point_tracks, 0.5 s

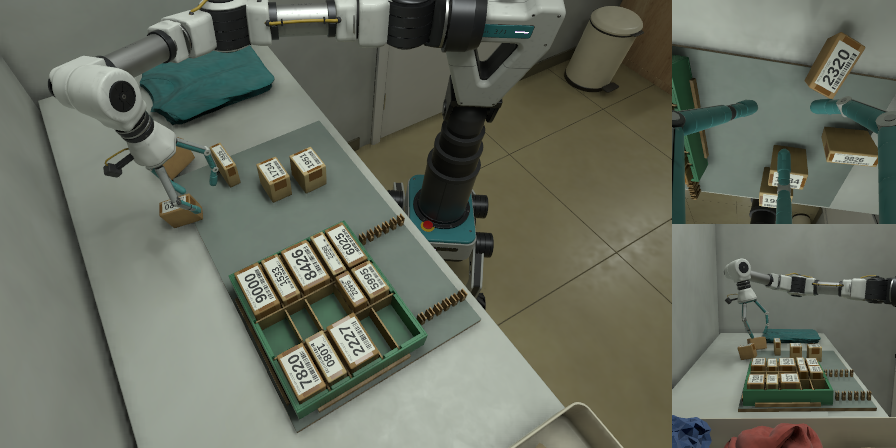R -291 -64 949, 22 48 85, -16 -85 51, 65, tips 0 -39 199, 34 20 199, -34 19 200. Base. Camera 875, -1 -57 -82
0: (164.7, 158.3, 0.846)
1: (195.7, 209.4, 0.927)
2: (195.7, 176.5, 0.970)
3: (0.000, -0.039, 0.199)
4: (0.034, 0.020, 0.199)
5: (-0.034, 0.019, 0.200)
base: (0.000, 0.000, 0.000)

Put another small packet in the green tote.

0: (127.2, 162.3, 0.885)
1: (161.8, 210.1, 0.967)
2: (161.6, 178.4, 1.009)
5: (-0.033, 0.020, 0.200)
